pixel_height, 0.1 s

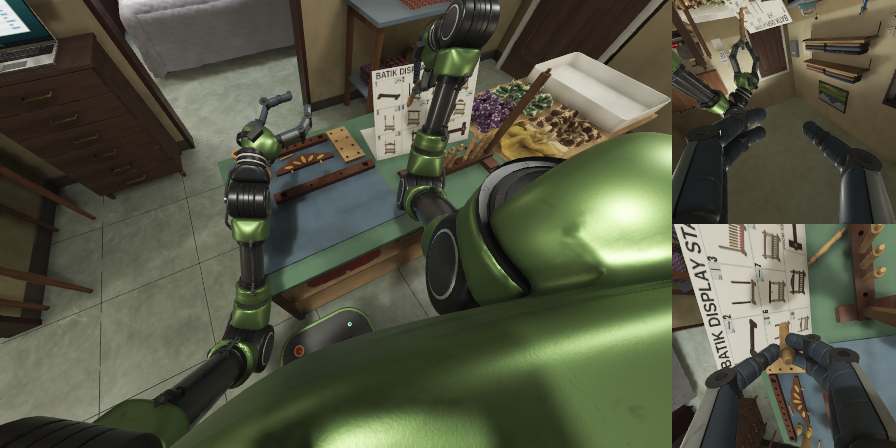R 237 372 669, 5 93 36, 26 33 -91, 5, tips 0 -11 145, 12 10 146, -12 12 146. L -88 311 469, 64 -23 73, -76 -27 59, 39, tips 0 29 145, 12 -28 146, -12 -27 146. Base. Head -26 61. Camera 673, 0 88 48, 100 0 0

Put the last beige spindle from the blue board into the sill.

R446085300505515497495t500512495i500492497m500490496 L295105362500500500501t500500500i500500500m500500500 B500500500 E500500
